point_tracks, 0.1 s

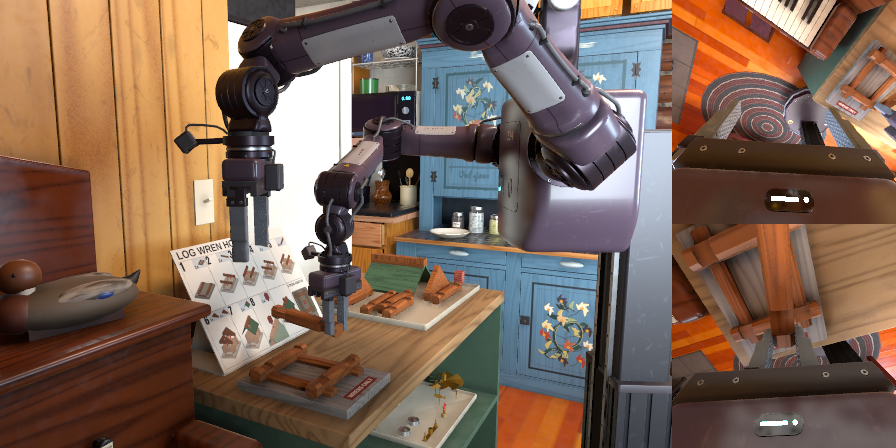R 0 212 1114, 1 99 14, 69 -11 71, 27. L -118 29 760, 1 99 14, 9 -14 99, 110. Base. Camera 499, -1 -99 -14
0: (334.2, 268.8, 1.097)
1: (326.8, 328.4, 1.097)
2: (342.5, 322.8, 1.131)
10: (248.3, 157.8, 0.743)
11: (261.3, 235.8, 0.824)
12: (238.7, 252.7, 0.696)
base: (0.000, 0.000, 0.000)

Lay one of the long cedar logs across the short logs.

0: (332.5, 281.7, 1.048)
1: (329.7, 342.3, 1.058)
2: (335.7, 339.2, 1.075)
